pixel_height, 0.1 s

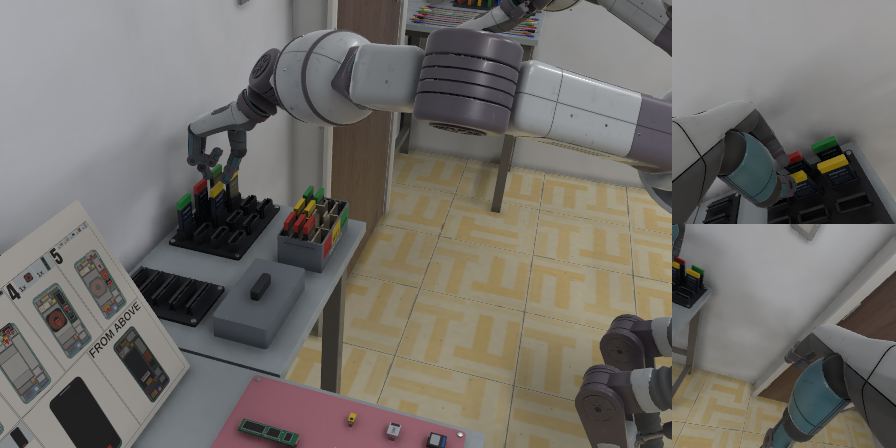R 297 498 1384, 0 100 0, -83 0 55, 119, tips 21 -14 152, 30 130 154, 6 130 155. L -211 621 1163, -9 100 2, 98 9 -17, 5, tips 21 -39 153, 24 -76 155, 9 -54 93. Base. Camera 738, 2 53 85, 100 -4 0

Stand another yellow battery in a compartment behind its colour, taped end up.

R466081240 L215173116501500501499t500499500i500500500m500500500 B500500500
